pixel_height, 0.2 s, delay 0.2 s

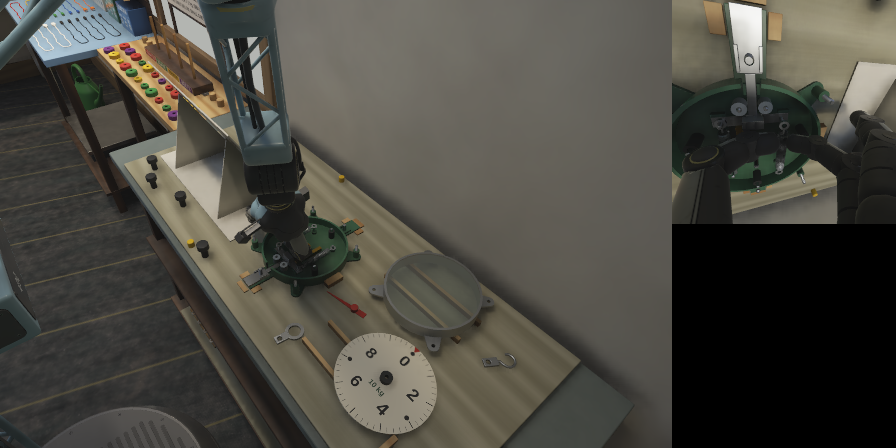R -99 682 666, 0 94 34, -62 -27 73, 7, tips 0 -17 158, 30 95 176, 0 13 160, -30 107 171. Camera 722, 1 69 72, 100 -1 0

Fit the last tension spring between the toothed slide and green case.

R286240037500500500493t500509495i500500500m500487493r500501499
